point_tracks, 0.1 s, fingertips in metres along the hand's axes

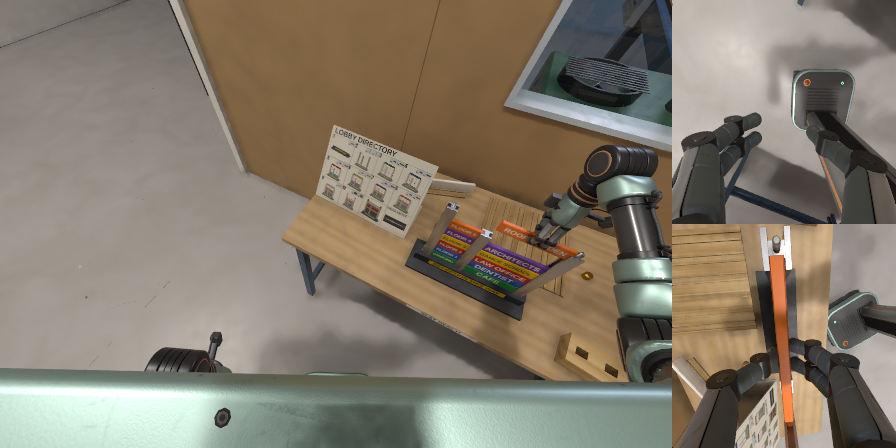R 508 33 672, -3 60 80, -51 68 -53, 6, tips 0 -12 145, 12 11 146, -12 11 146. L -250 359 604, -3 55 83, 100 7 -1, 49, tips 0 34 146, 12 -32 146, -12 -32 146. Base. Camera 902, 0 -55 -83
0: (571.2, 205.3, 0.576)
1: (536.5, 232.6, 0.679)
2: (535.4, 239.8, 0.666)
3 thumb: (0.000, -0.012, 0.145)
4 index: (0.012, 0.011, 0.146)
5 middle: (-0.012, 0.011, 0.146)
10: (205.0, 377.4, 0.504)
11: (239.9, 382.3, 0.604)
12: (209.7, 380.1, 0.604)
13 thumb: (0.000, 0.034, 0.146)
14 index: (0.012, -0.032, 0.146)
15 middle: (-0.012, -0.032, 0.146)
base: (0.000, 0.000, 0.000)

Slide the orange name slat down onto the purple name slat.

0: (564.0, 211.5, 0.595)
1: (531.2, 237.9, 0.696)
2: (530.2, 243.4, 0.686)
3 thumb: (0.000, 0.011, 0.134)
4 index: (0.012, -0.011, 0.135)
5 middle: (-0.012, -0.007, 0.137)
10: (205.2, 377.4, 0.504)
11: (240.1, 382.3, 0.604)
12: (209.7, 380.1, 0.604)
14 index: (0.012, -0.033, 0.147)
15 middle: (-0.012, -0.033, 0.147)
